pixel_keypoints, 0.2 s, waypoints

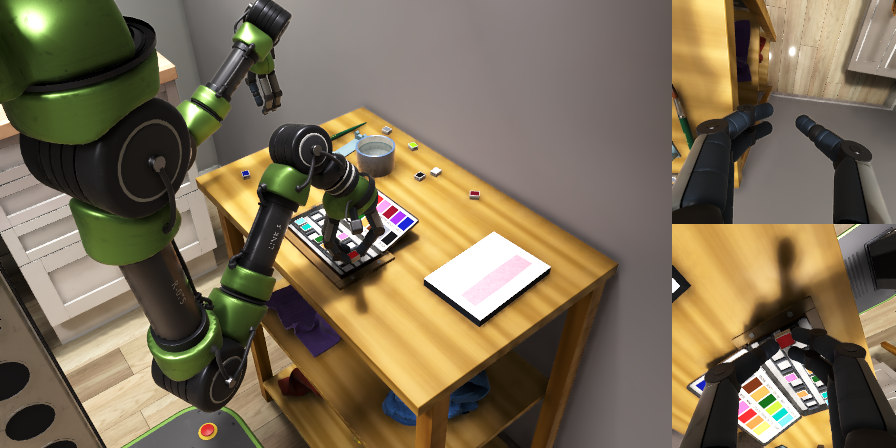R 31 45 1063, 6 76 64, -98 18 -12, 10, tips 0 -14 145, 12 17 147, -12 11 146. L -170 -285 1448, 6 76 65, -61 -49 63, 25, tips 0 22 145, 12 -20 146, -12 -20 146. Base. Camera 771, -6 -76 -65

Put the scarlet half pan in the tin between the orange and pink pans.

R495414571505491566494494566t500504499i500495498m500500500 L421248500t500500500i500500500m500500500 B500500500
